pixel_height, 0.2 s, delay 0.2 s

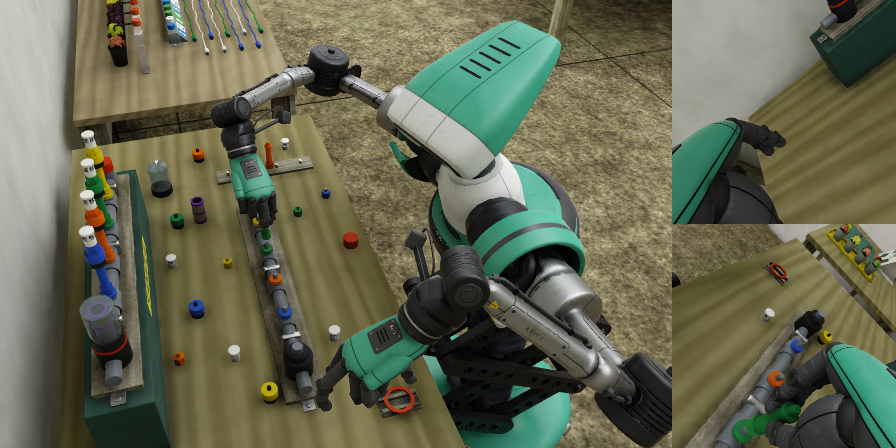R -151 864 987, -1 100 -1, 43 -1 -90, 4, tips 15 35 124, 24 53 126, 6 55 125, -10 43 56, -22 42 51. L 38 729 493, 0 100 0, 96 0 27, 96, tips 15 12 123, 24 -105 124, 6 -106 125, -10 -40 66, -21 -39 59. Base. Camera 1001, 0 67 75, 100 1 0

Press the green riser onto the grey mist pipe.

R263219134499499501496t503518494i497489495m499492496r500500500l501500500 L367386273t500500500i499500500m500500500r500500500l500500500 B500500500
